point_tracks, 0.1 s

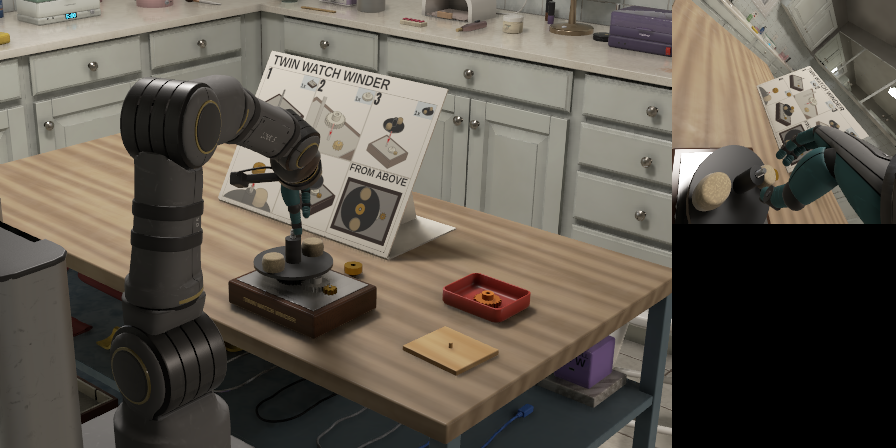R -54 -6 1630, 6 85 52, 8 -53 85, 37, tips 13 14 105, 20 64 106, 6 64 105. Base. Camera 732, 0 -93 -37
0: (292.1, 146.9, 1.567)
1: (296.7, 229.1, 1.606)
2: (300.7, 208.7, 1.654)
3: (0.013, 0.014, 0.105)
4: (0.020, 0.064, 0.106)
5: (0.006, 0.064, 0.105)
base: (0.000, 0.000, 0.000)

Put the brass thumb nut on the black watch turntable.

0: (302.8, 148.6, 1.570)
1: (313.4, 227.2, 1.619)
2: (309.8, 204.1, 1.665)
